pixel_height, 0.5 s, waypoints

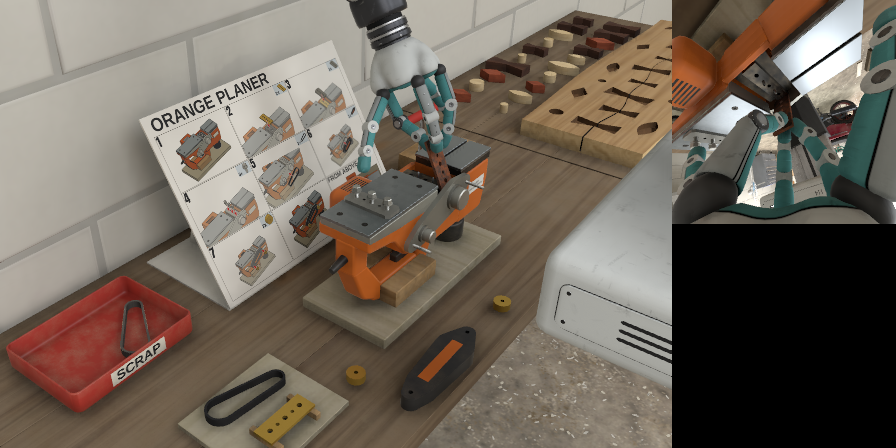R 136 478 956, 39 87 -32, 67 -50 -55, 6, tips 0 -6 146, 112 -36 129, 8 11 148, -8 11 148, -111 -36 130. Base. Camera 698, 0 54 84, 100 0 0

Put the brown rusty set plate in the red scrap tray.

R427113260500499500494t500504497i499500500m498495499r503496498l499500500 B500500500
